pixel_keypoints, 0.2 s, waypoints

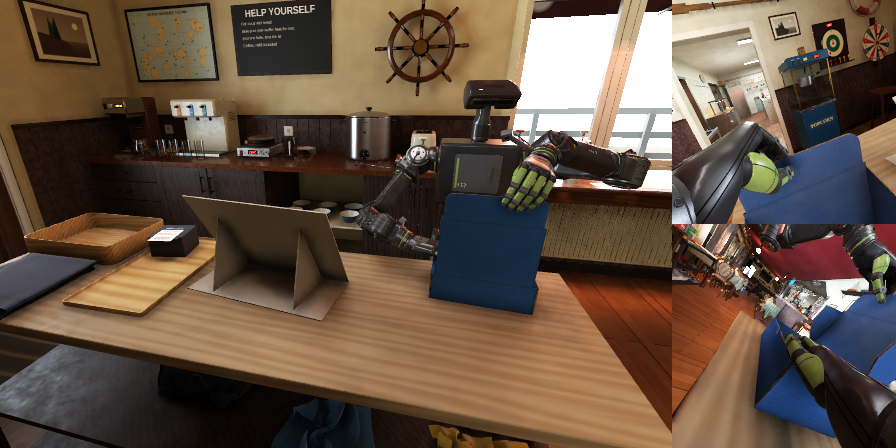R 316 144 1011, 44 89 9, 76 -31 -57, 29, tips 52 105 74, 27 143 96, 4 153 102, -17 145 98, -40 122 85. L 384 -49 767, -54 84 5, 29 13 95, 0, tips 16 -40 124, 20 -55 125, 4 -52 125, -13 -50 121, -28 -52 109. Base. Camera 518, -1 -93 -36

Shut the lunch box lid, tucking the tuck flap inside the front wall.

R589520505596577506614570502t506498501i500500500m500500500r500500499l500500500 L693408563666470534668462528t502482492i500512495m500504498r501503498l500501500 B500500500
